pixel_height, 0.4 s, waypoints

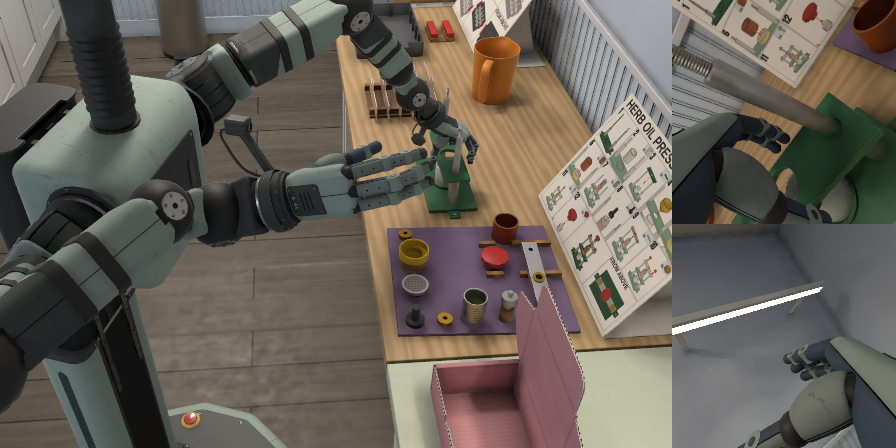R 57 428 603, 87 -11 48, 40 -42 -81, 81, tips 13 -10 103, 18 89 104, 3 90 105, -11 90 102. L 250 940 1303, 1 99 11, -100 2 -8, 70, tips 13 2 105, 20 -80 106, 5 -81 105, -8 -34 55. Base. Camera 1032, -1 65 76, 100 1 0

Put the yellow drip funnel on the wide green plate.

R394153604500500500500 L448152112498500500499t500500500i500499500m500499500r500500500 B500500500
